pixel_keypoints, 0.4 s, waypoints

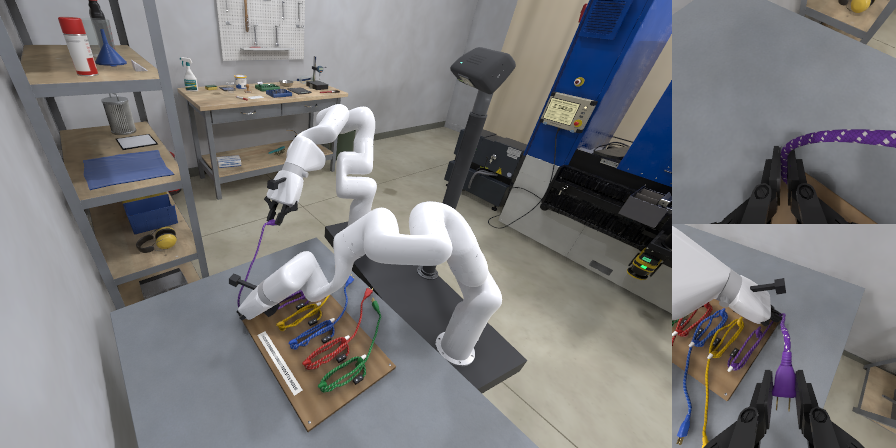R -199 -25 1069, -34 93 -11, -90 -30 31, 23. L -283 268 1004, -63 49 60, 35 -52 78, 6. Camera 858, 8 -82 -56

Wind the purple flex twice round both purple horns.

R466442493459493495453491486 L445619476425636471422643478
